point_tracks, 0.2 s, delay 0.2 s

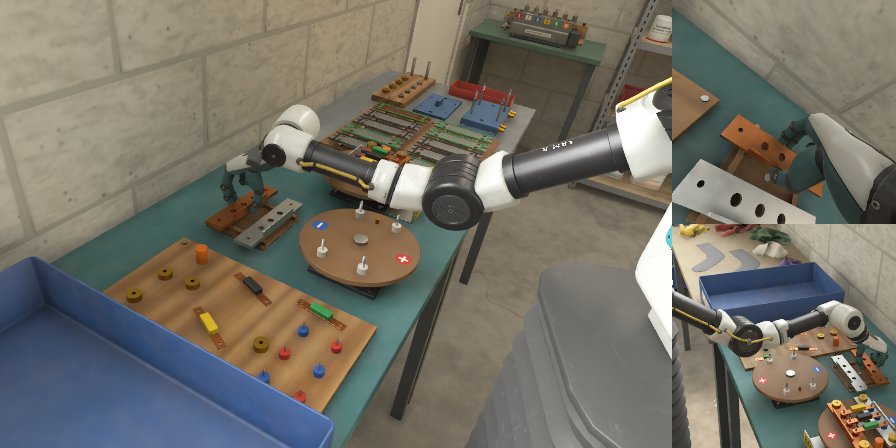R -193 -43 1041, -12 82 56, -87 -36 34, 34, tips 15 22 124, 23 71 125, 6 71 125, -10 40 62, -21 40 56. Base. Camera 598, 12 -82 -56
0: (243.3, 150.4, 0.974)
1: (253.0, 206.8, 1.032)
2: (232.0, 197.9, 1.050)
3: (0.015, 0.022, 0.124)
4: (0.023, 0.071, 0.125)
5: (0.006, 0.071, 0.125)
6: (-0.010, 0.040, 0.062)
7: (-0.021, 0.040, 0.056)
base: (0.000, 0.000, 0.000)

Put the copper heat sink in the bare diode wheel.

0: (273.5, 135.3, 0.917)
1: (278.9, 194.6, 0.977)
2: (262.3, 187.9, 0.990)
3: (0.018, 0.051, 0.115)
4: (0.022, 0.055, 0.121)
5: (0.006, 0.056, 0.120)
6: (-0.010, 0.041, 0.058)
7: (-0.021, 0.040, 0.054)
